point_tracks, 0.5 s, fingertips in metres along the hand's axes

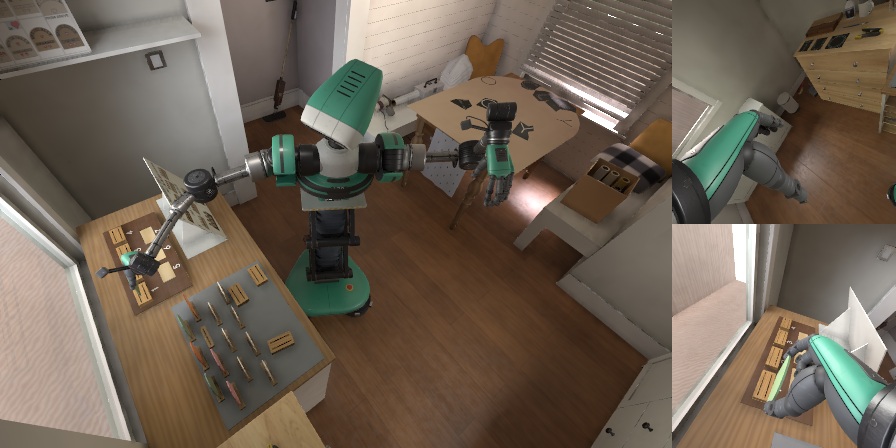R -711 179 1101, -41 68 61, -53 -72 45, 50, tips 15 2 125, 15 89 126, 6 44 66, -10 41 59, -21 41 53. L 443 -109 976, -6 61 79, -12 -79 60, 96, tips 15 12 123, 21 -106 124, 4 -106 125, -13 -107 122, -28 -104 102. Base. Camera 1268, 6 -61 -79
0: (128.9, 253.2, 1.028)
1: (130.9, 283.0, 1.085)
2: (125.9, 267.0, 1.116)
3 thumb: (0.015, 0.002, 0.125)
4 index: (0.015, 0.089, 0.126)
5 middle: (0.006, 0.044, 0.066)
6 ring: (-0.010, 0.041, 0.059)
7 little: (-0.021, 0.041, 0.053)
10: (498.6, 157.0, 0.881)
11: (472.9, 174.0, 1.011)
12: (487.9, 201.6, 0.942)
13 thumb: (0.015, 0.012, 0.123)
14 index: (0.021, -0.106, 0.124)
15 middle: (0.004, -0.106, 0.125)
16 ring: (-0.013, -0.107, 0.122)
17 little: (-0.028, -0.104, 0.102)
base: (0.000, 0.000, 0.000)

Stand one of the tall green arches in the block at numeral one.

0: (128.9, 258.1, 1.104)
1: (129.4, 283.9, 1.164)
2: (124.5, 272.2, 1.185)
3 thumb: (0.015, 0.008, 0.125)
4 index: (0.016, 0.082, 0.126)
5 middle: (0.006, 0.044, 0.067)
7 little: (-0.021, 0.040, 0.054)
10: (498.3, 156.8, 0.881)
11: (472.7, 173.8, 1.011)
12: (487.6, 201.4, 0.941)
